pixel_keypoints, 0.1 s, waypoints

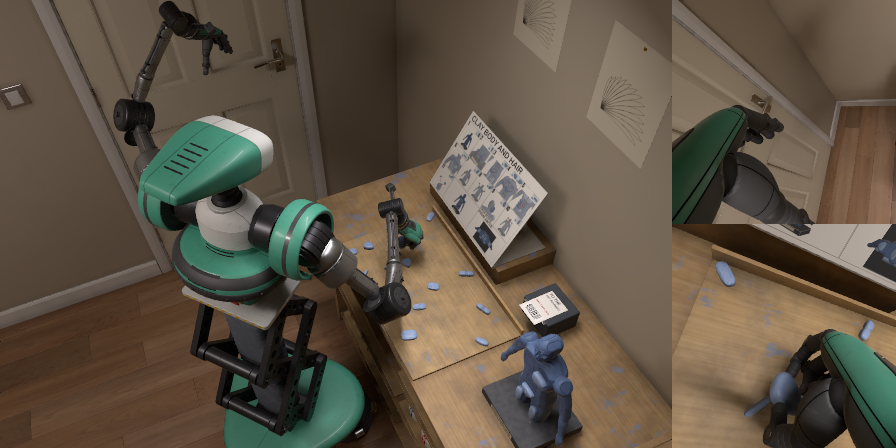R 218 59 2034, -24 57 79, 97 8 23, 17, tips 17 24 107, 17 69 107, 6 45 66, -10 42 59, -21 41 53. L -348 -481 1828, 9 67 74, -47 68 -56, 96, tips 15 12 123, 21 -106 124, 4 -106 125, -13 -107 122, -28 -104 102. Base. Camera 1633, -9 -67 -74

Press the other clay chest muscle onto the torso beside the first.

R603533443581541453587545452t500505498i501494498m500500497r500501498l500501498 L372200500370271500392239500 B500500500
